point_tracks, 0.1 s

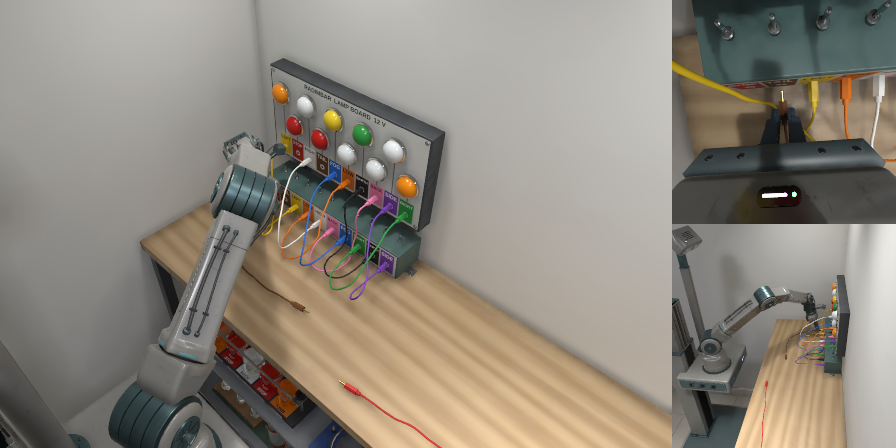R -168 -52 1412, 22 52 82, 73 47 -50, 11. Base. Camera 960, 1 -74 -68
0: (256.1, 176.4, 1.314)
1: (267.8, 200.8, 1.420)
2: (275.6, 205.9, 1.405)
base: (0.000, 0.000, 0.000)

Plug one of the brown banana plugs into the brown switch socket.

0: (255.5, 177.0, 1.313)
1: (269.4, 201.3, 1.418)
2: (274.4, 204.7, 1.408)
